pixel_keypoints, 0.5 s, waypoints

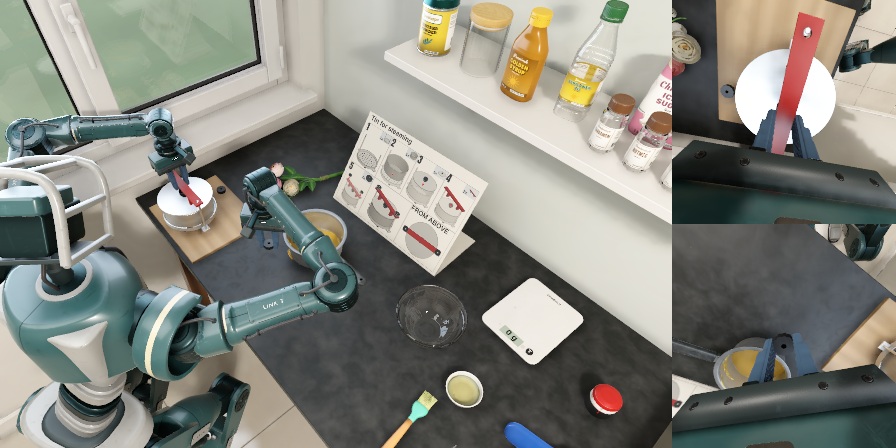R -172 49 1221, -1 67 75, -99 -10 7, 25. L -450 -119 1376, 0 67 75, -77 48 -42, 23. Base. Camera 1091, 1 -67 -75

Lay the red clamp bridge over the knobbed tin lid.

R428479500436527501429526499 L334391502342441505348436498 B500500500
